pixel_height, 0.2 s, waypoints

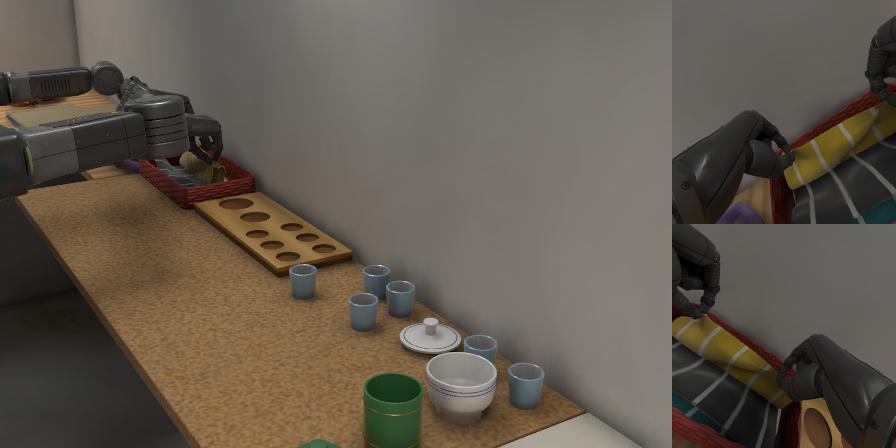R -268 520 1762, 21 94 28, 77 -33 54, 0, tips 15 45 122, 16 59 124, 7 45 63, -10 43 56, -22 42 51. L -339 512 1920, 36 93 5, -85 35 -40, 0, tips 18 -40 123, 18 -52 123, 7 -45 63, -10 -43 56, -22 -42 51. Base. Camera 602, 0 35 94, 100 0 0

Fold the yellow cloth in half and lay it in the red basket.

R204162076497500504500t502509496i502489496m500500500r500500500l500500500 L182141080498500506500t499487495i501510496m500500500r500500500l500500500 B500500500
